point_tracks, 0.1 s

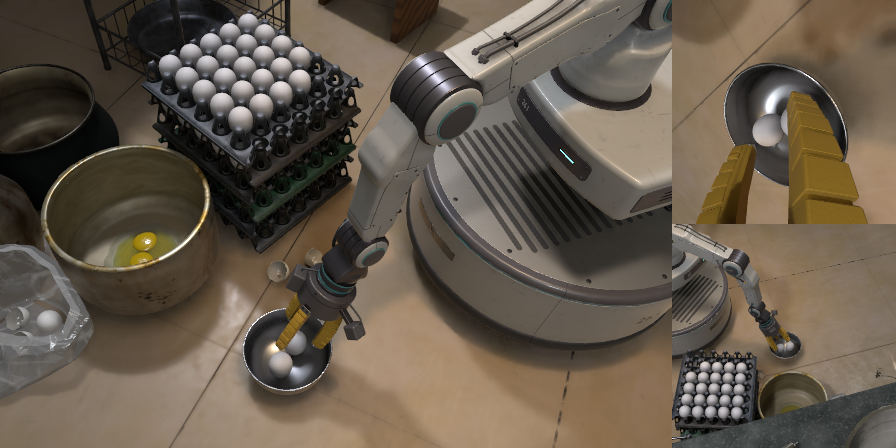R -69 196 1014, -45 69 56, 56 -27 78, 60. Camera 1012, 6 -60 -80
0: (325.6, 290.9, 0.947)
1: (281.7, 343.2, 0.983)
2: (309.2, 324.1, 1.045)

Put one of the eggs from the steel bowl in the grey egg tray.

0: (321.3, 297.3, 0.957)
1: (278.1, 348.6, 0.994)
2: (305.2, 329.7, 1.055)
